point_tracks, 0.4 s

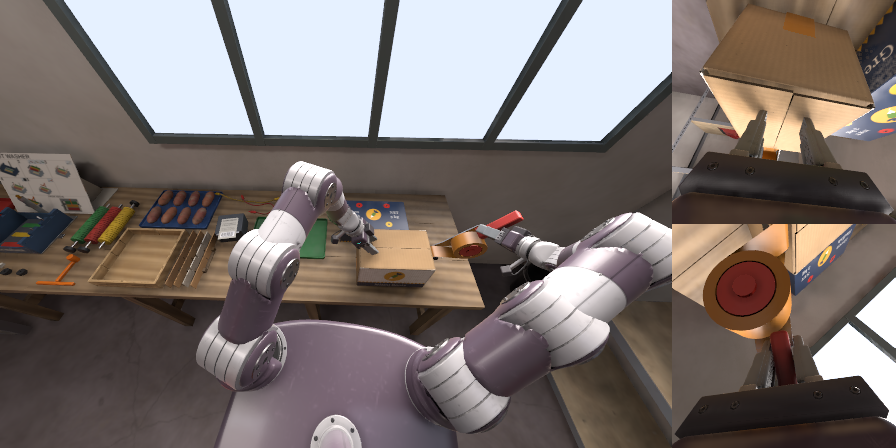R 501 24 754, -31 -33 89, -83 -36 -43, 28. L 141 80 847, 58 50 64, 2 -80 61, 47. Base. Head 8 53. Camera 905, 0 -61 -80
0: (521.5, 245.0, 0.647)
1: (487.7, 232.5, 0.764)
2: (480.0, 227.6, 0.744)
10: (355.8, 228.7, 0.770)
11: (371.6, 236.8, 0.867)
12: (373.0, 251.9, 0.827)
base: (0.000, 0.000, 0.000)
head: (0.138, 0.919)

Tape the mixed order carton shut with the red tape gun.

0: (520.7, 233.9, 0.606)
1: (486.2, 221.9, 0.721)
2: (481.6, 220.3, 0.715)
10: (355.9, 229.2, 0.772)
11: (371.5, 237.2, 0.870)
12: (372.9, 252.4, 0.829)
